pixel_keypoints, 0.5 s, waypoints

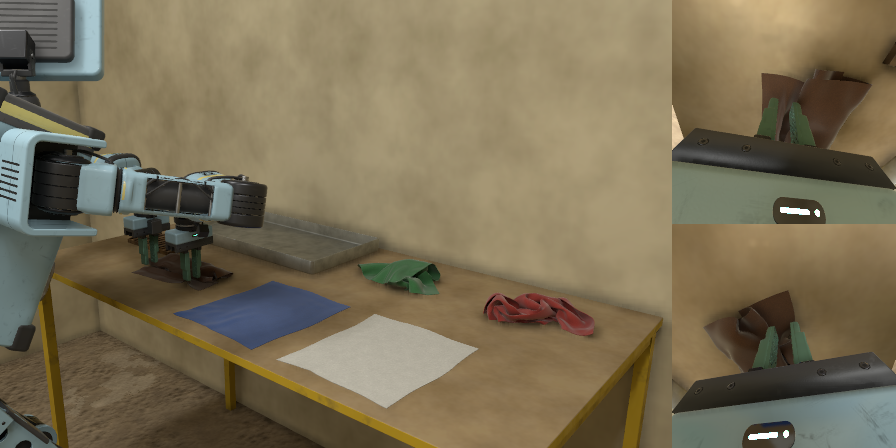R -364 126 1600, 0 97 26, -65 20 -73, 19. L -499 93 1696, -1 97 25, 65 -19 74, 18. Base. Camera 1366, 1 -97 -26

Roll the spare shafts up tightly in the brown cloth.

R352509500359575497350579503 L306494493314557492305560496
